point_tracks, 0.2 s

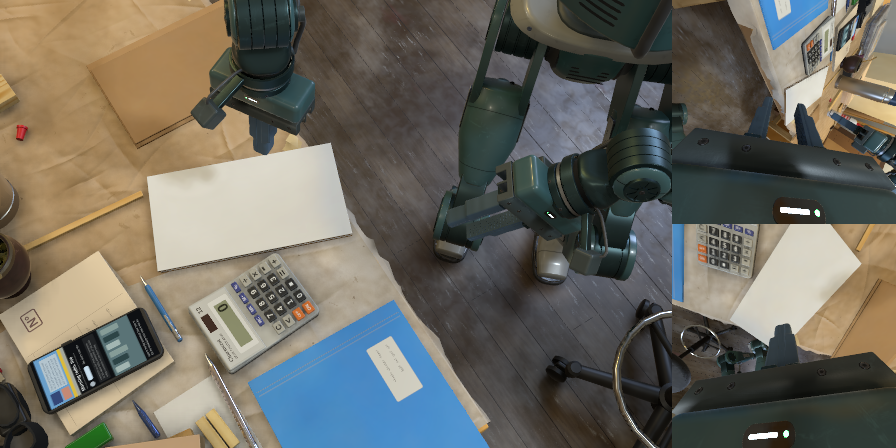R -90 -101 902, -7 50 86, -90 -41 16, 0. L 158 -1 876, -74 29 60, -67 -40 -63, 32. Camera 911, -1 -42 -91
0: (261.2, 75.4, 0.798)
1: (269.7, 144.3, 0.900)
2: (255.4, 138.0, 0.903)
10: (558.8, 191.4, 0.804)
11: (453.9, 213.8, 0.860)
12: (477.8, 231.0, 0.892)

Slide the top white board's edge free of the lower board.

0: (256.4, 91.3, 0.813)
1: (262.8, 159.2, 0.913)
2: (249.2, 152.3, 0.917)
10: (546.7, 199.6, 0.836)
11: (441.0, 211.5, 0.876)
12: (458.3, 229.8, 0.913)
